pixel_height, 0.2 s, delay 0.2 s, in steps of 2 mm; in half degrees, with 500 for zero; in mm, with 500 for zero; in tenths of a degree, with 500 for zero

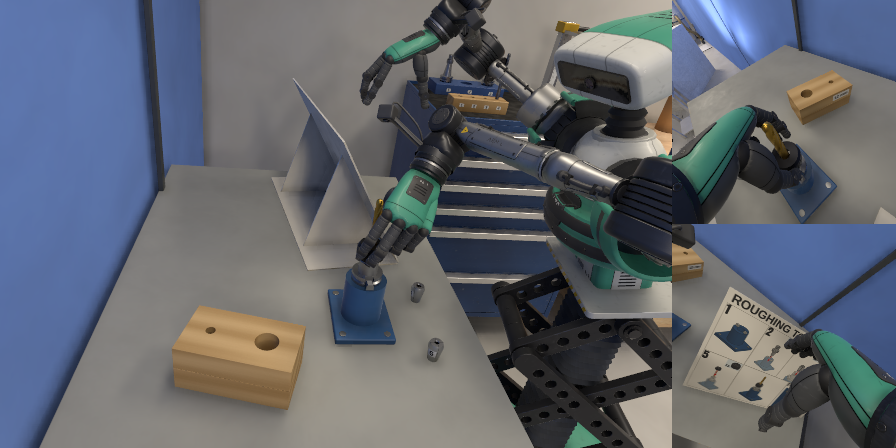R 147 242 930, 0 100 0, -99 0 -12, 96, tips 15 -12 123, 21 106 124, 4 106 125, -13 107 122, -28 104 102. L 99 394 627, -36 93 8, 23 1 97, 45, tips 16 -16 125, 24 -76 125, 6 -77 125, -10 -41 64, -22 -40 58. Base. Camera 1392, 6 50 87, 99 -11 0

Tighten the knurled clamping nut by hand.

R395100575 L370246499500502499495t499499500i500504501m500505500r500501501l500500501
